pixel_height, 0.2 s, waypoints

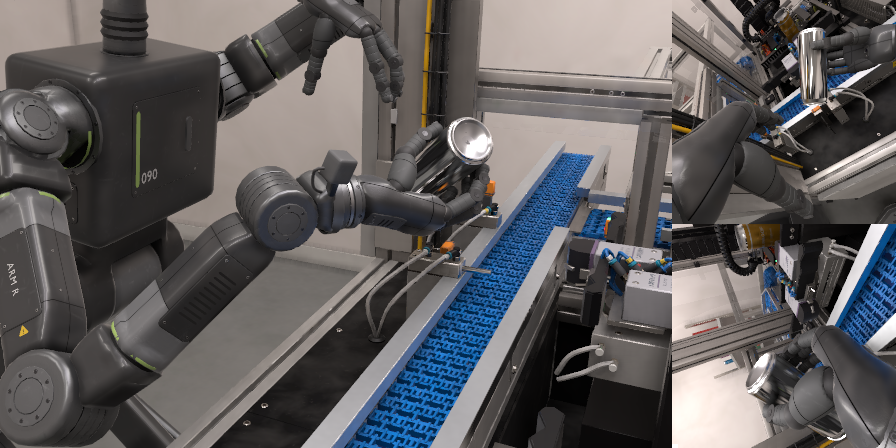R 137 207 809, 60 -46 66, 73 66 -20, 53, tips 15 10 124, 21 78 125, 4 78 125, -12 79 122, -28 74 109. L 17 165 999, 0 100 0, -91 0 42, 96, tips 15 12 123, 21 -106 124, 4 -106 125, -13 -107 122, -28 -104 102. Camera 451, 0 34 94, 100 0 0

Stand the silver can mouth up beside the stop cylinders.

R430165236535504515486t500504500i500497500m500499499r500500500l500500500 L347089285500500500500
